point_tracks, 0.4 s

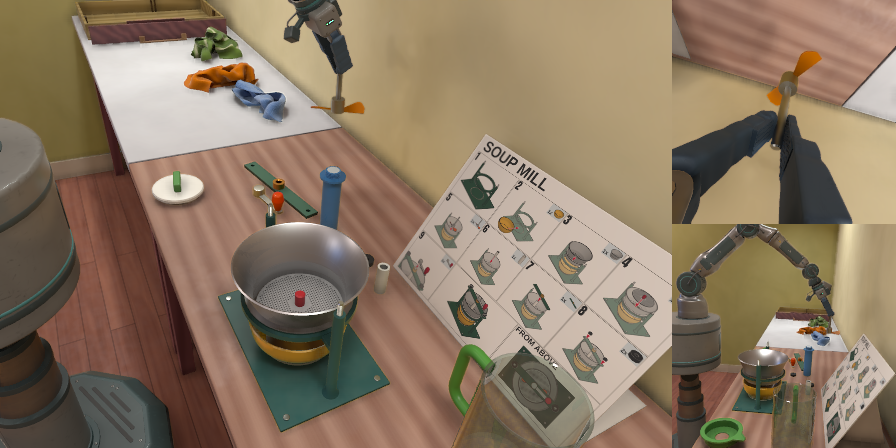R 10 -342 1052, 39 59 71, -45 -55 70, 11. Camera 1413, 8 -80 -60
0: (316.5, 15.6, 0.967)
1: (342.9, 67.2, 1.041)
2: (336.4, 62.6, 1.063)

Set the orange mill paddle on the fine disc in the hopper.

0: (316.9, 3.1, 0.876)
1: (347.0, 61.4, 0.944)
2: (343.9, 58.3, 0.960)
